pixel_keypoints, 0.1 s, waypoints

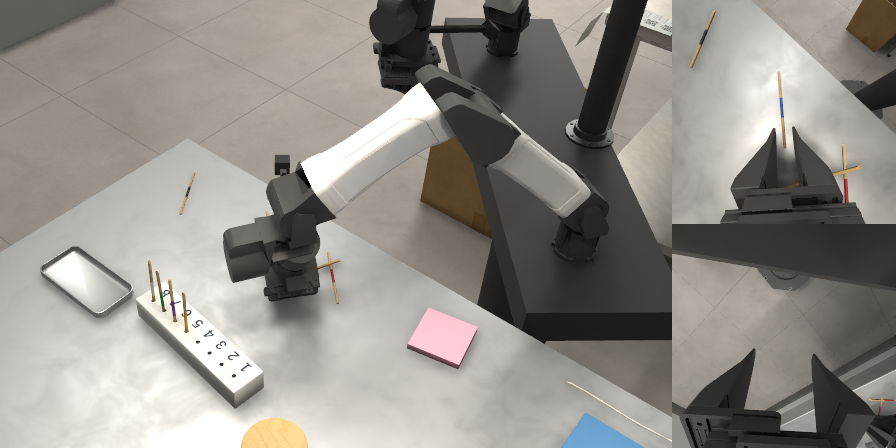R 157 -220 1394, -8 73 68, 9 68 -73, 75. L -89 33 1243, -16 27 95, 97 -14 21, 22. Camera 885, 4 -73 -68

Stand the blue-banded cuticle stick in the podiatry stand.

R601216500 L450498500454526500430531500
